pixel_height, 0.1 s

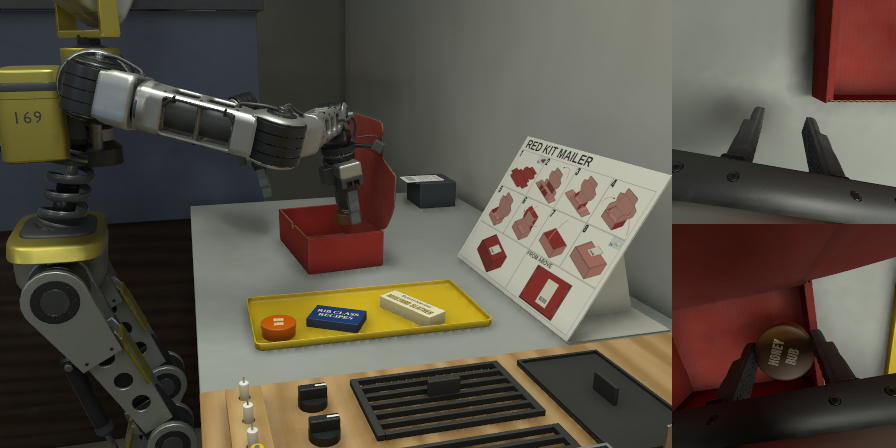R 26 354 1274, 16 99 6, 36 0 -93, 56. L -172 351 1489, 23 97 3, 10 1 -99, 42. Base. Camera 465, 0 28 96, 100 1 0

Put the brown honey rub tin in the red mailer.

R354222083500506499496 L266189114
